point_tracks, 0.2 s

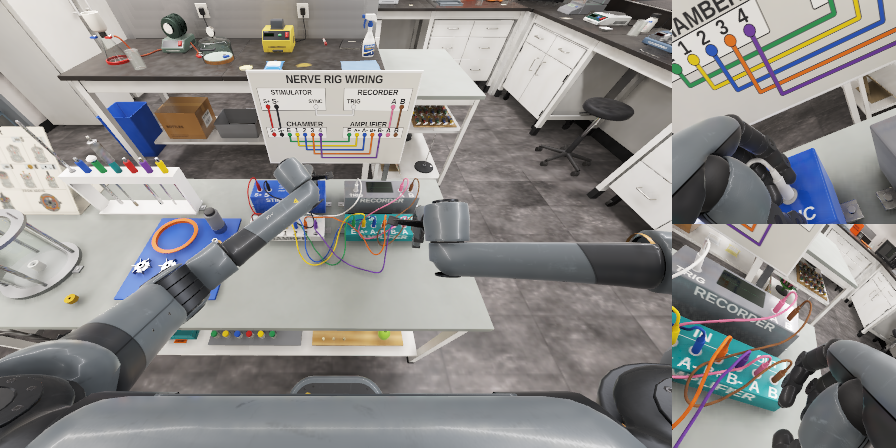R 216 33 632, 0 62 78, 34 -74 58, 9, tips 17 29 108, 26 64 109, 6 44 75, -13 40 66. L -76 -120 798, 19 49 85, 18 84 -52, 20, tips 17 -27 123, 26 -70 125, 6 -57 121, -13 -40 65. Base. Head 0 52. Camera 661, 0 -62 -79
0: (428.4, 204.9, 0.538)
1: (413.7, 239.2, 0.624)
2: (415.2, 231.0, 0.641)
3: (0.017, 0.029, 0.108)
4: (0.026, 0.064, 0.109)
5: (0.006, 0.044, 0.075)
6: (-0.013, 0.040, 0.066)
10: (302.1, 163.5, 0.695)
11: (313.6, 192.7, 0.788)
12: (312.1, 183.8, 0.808)
13: (0.017, -0.027, 0.123)
14: (0.026, -0.070, 0.125)
15: (0.006, -0.057, 0.121)
16: (-0.013, -0.040, 0.065)
base: (0.000, 0.000, 0.000)
head: (0.000, 0.907)

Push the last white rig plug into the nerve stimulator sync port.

0: (427.8, 204.6, 0.541)
1: (413.3, 238.8, 0.626)
2: (414.8, 230.7, 0.643)
3: (0.017, 0.028, 0.108)
5: (0.006, 0.044, 0.074)
6: (-0.013, 0.041, 0.066)
10: (301.9, 162.5, 0.698)
11: (313.7, 193.7, 0.786)
12: (311.5, 180.8, 0.816)
13: (0.017, -0.022, 0.123)
14: (0.026, -0.073, 0.124)
15: (0.006, -0.082, 0.125)
16: (-0.013, -0.040, 0.069)
